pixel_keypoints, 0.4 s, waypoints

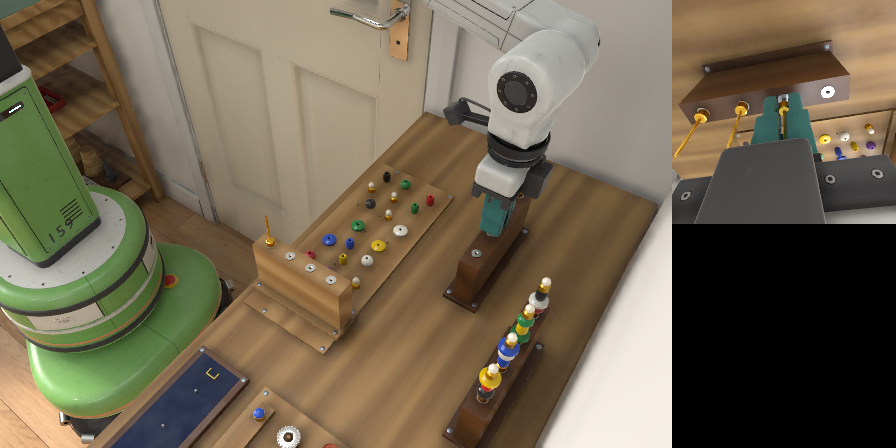R 212 -5 768, 2 66 75, -60 61 -52, 10. Base. Camera 688, -3 -67 -75

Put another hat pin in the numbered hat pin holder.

R673404514662488516649516508 B500500500
